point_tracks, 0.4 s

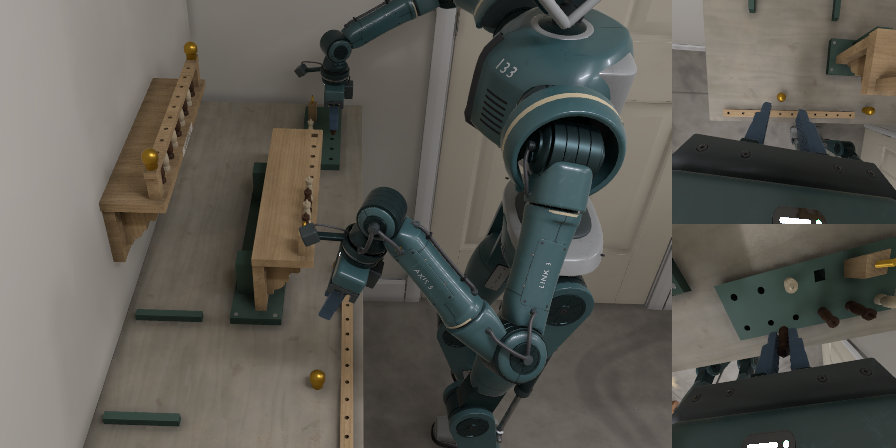R -6 -254 1875, -2 76 64, 3 -64 77, 14. L -10 125 1203, -36 67 65, 20 -62 76, 36. Base. Camera 1094, 2 -77 -64
0: (333.8, 78.9, 1.797)
1: (332.5, 125.2, 1.861)
2: (332.9, 117.8, 1.888)
10: (357.5, 252.5, 1.126)
11: (332.5, 288.5, 1.225)
12: (325.4, 313.0, 1.182)
base: (0.000, 0.000, 0.000)

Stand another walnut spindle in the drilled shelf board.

0: (337.6, 76.5, 1.704)
1: (336.2, 123.8, 1.773)
2: (336.4, 119.2, 1.789)
10: (357.2, 252.6, 1.126)
11: (332.2, 288.6, 1.225)
12: (325.2, 313.1, 1.182)
